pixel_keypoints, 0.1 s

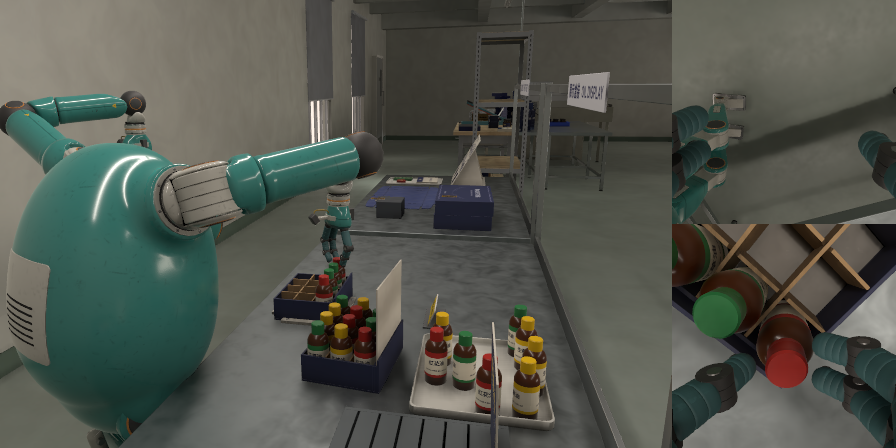R 5 92 1475, -1 97 25, -52 -22 82, 33, tips 0 -26 145, 12 25 146, -12 25 146. L -582 -120 1650, 1 97 24, 59 -20 78, 90, tips 0 54 146, 12 -53 147, -12 -53 147. Base. Camera 558, -2 -97 -24

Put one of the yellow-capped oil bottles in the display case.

R502470493508540491496532495t500500500i500500500m500500500 L301378500 B500500500
